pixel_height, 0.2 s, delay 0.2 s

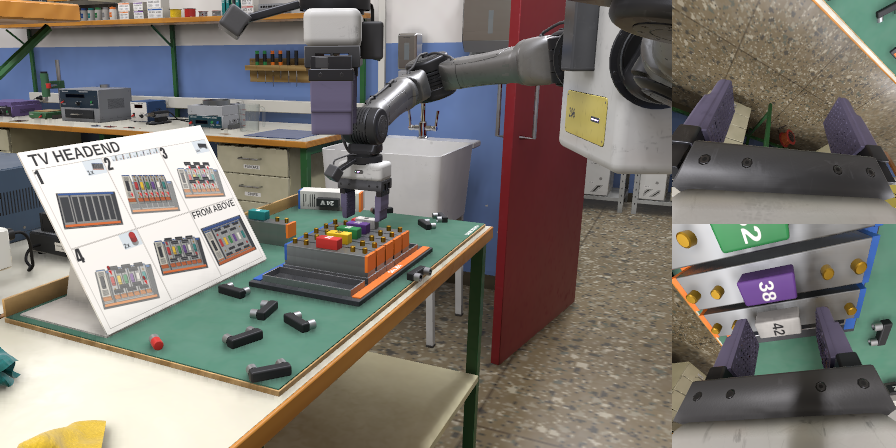R 56 313 1307, 0 100 0, -88 0 47, 60. L -1 65 691, 0 100 0, 7 0 100, 94. Base. Camera 417, 0 25 97, 100 1 0

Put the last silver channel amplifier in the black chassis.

R331192135 L334116352 B500500500
